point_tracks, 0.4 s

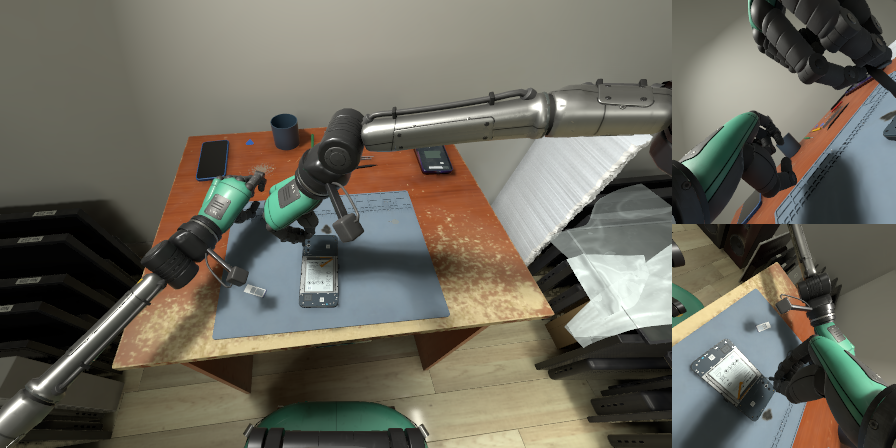R -63 20 504, 13 42 90, -97 23 4, 0, tips 15 36 125, 21 47 122, 4 52 123, -9 33 67, -19 34 62. L -161 -61 594, 24 -20 95, -37 88 29, 11, tips 17 -29 106, 18 -65 108, 7 -44 74, -10 -40 66, -21 -39 60. Base. Head 0 44. Camera 1259, 0 -60 -80
0: (279.1, 201.8, 0.396)
1: (305.3, 232.9, 0.503)
2: (294.6, 235.5, 0.504)
3: (0.015, 0.036, 0.125)
4: (0.021, 0.047, 0.122)
5: (0.004, 0.052, 0.123)
6: (-0.009, 0.033, 0.067)
7: (-0.019, 0.034, 0.062)
10: (224.5, 201.6, 0.481)
11: (257.3, 200.7, 0.599)
12: (261.5, 187.6, 0.590)
13: (0.017, -0.029, 0.106)
14: (0.018, -0.065, 0.108)
15: (0.007, -0.044, 0.074)
16: (-0.010, -0.040, 0.066)
17: (-0.021, -0.039, 0.060)
base: (0.000, 0.000, 0.000)
head: (0.003, 0.766)

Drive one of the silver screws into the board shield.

0: (273.8, 199.4, 0.399)
1: (304.2, 234.6, 0.502)
2: (293.7, 234.6, 0.506)
3: (0.015, 0.041, 0.123)
4: (0.021, 0.046, 0.121)
5: (0.004, 0.050, 0.122)
6: (-0.009, 0.032, 0.068)
7: (-0.019, 0.033, 0.063)
10: (224.4, 201.6, 0.481)
11: (257.2, 200.8, 0.599)
12: (261.5, 187.4, 0.590)
13: (0.017, -0.028, 0.106)
head: (0.004, 0.766)
